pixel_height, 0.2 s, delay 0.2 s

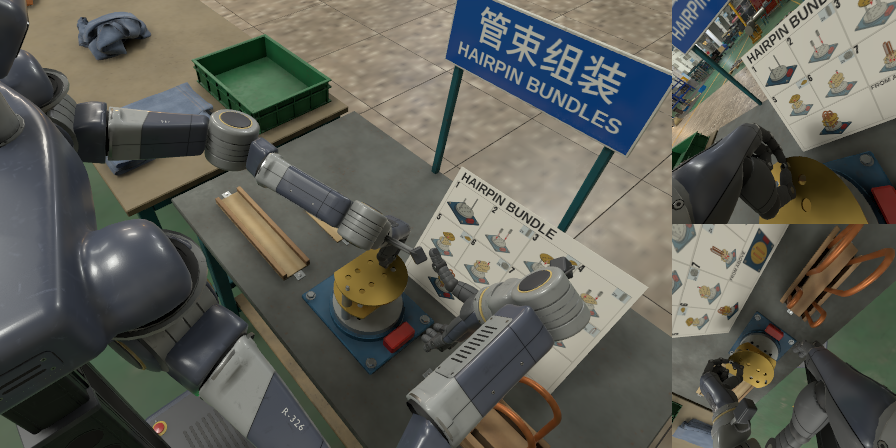R 159 639 409, -61 30 73, 14 95 -28, 96, tips 15 -36 106, 21 130 107, 4 131 108, -12 130 105, -30 124 85. L 127 790 589, 0 100 1, -58 1 -82, 3, tips 18 -33 106, 18 -58 108, 7 -44 64, -10 -41 57, -22 -41 52. Base. Camera 942, 0 76 66, 100 -1 0

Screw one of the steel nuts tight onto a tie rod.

R428289302t500500500i500499500m500499500r500499501l500501499 L391257148500562500497t502482490i504516489m500499499r499498499l500500500 B500500500
